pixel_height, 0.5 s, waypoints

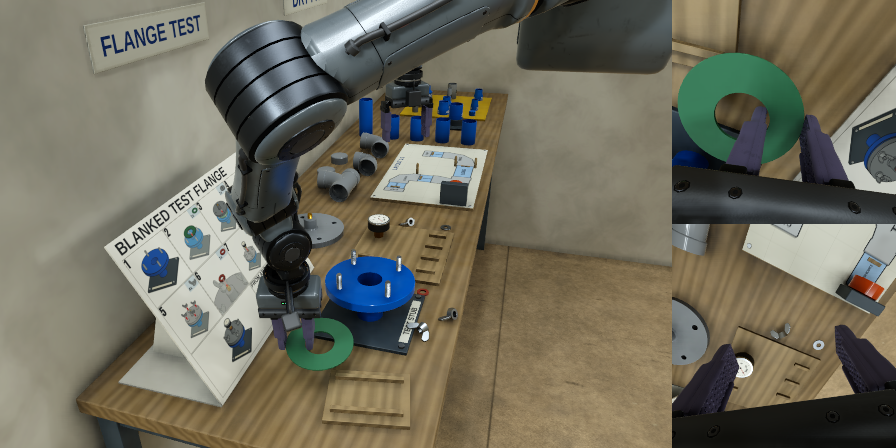R 161 422 1307, 0 100 0, 95 0 30, 94. L -82 581 723, 3 99 16, -100 2 6, 34. Base. Camera 636, -1 45 89, 100 3 0

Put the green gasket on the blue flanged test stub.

R405133214 L297304114495500501490 B500500500
